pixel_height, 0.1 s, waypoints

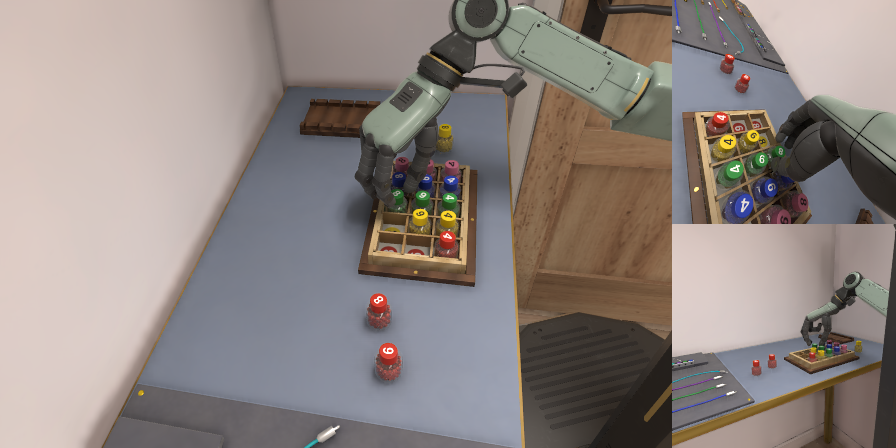R 54 510 577, -6 100 -4, -86 -7 -50, 26, tips 19 33 149, 31 79 150, 8 78 150, -13 48 78. Base. Camera 574, -6 71 70, 100 8 0

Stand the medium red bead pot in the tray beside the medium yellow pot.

R392194087501500500501t500499500i500500500r500500502 B499500500
